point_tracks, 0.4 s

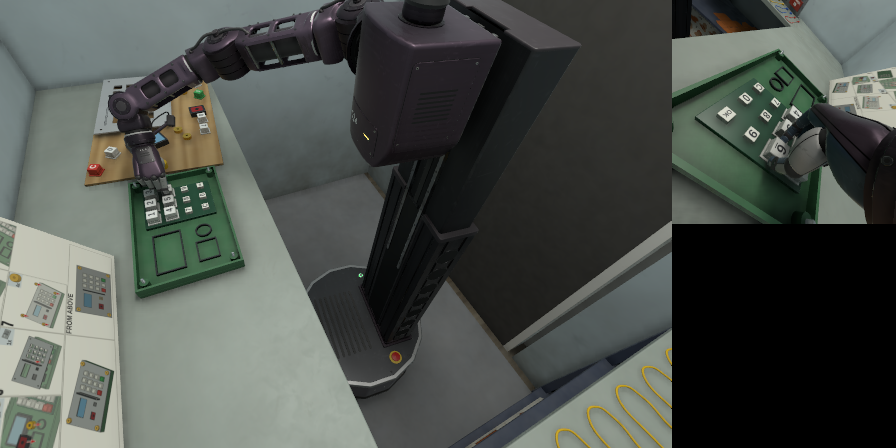R -435 -90 828, -6 64 77, 42 71 -56, 12, tips 13 22 104, 13 54 105, 6 38 53, -8 35 47, -18 35 43. Base. Camera 1501, 7 -64 -77
0: (146.9, 149.9, 0.736)
1: (164.5, 184.0, 0.836)
2: (166.0, 192.0, 0.819)
3: (0.013, 0.022, 0.104)
4: (0.013, 0.054, 0.105)
5: (0.006, 0.038, 0.053)
6: (-0.008, 0.035, 0.047)
7: (-0.018, 0.035, 0.043)
base: (0.000, 0.000, 0.000)

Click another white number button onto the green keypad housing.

0: (143.8, 143.8, 0.723)
1: (162.0, 178.4, 0.826)
2: (163.8, 188.1, 0.804)
3: (0.013, 0.017, 0.104)
4: (0.013, 0.058, 0.105)
